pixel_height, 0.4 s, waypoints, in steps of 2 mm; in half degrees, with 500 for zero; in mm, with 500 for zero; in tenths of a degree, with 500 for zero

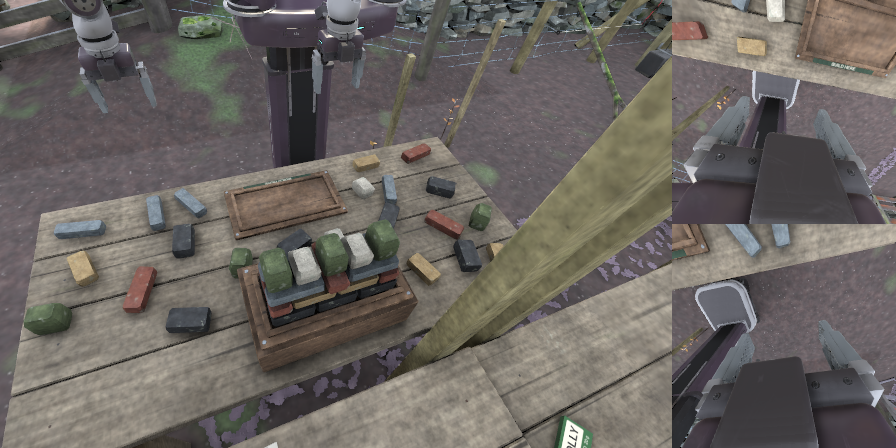R -453 487 705, 0 100 1, -93 1 -37, 94. L 40 447 789, 0 100 1, -93 1 -37, 94. Base. Camera 1513, 7 79 61, 100 -8 0

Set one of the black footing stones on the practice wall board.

R129098515499500500500 L337080534499500500500 B540489480
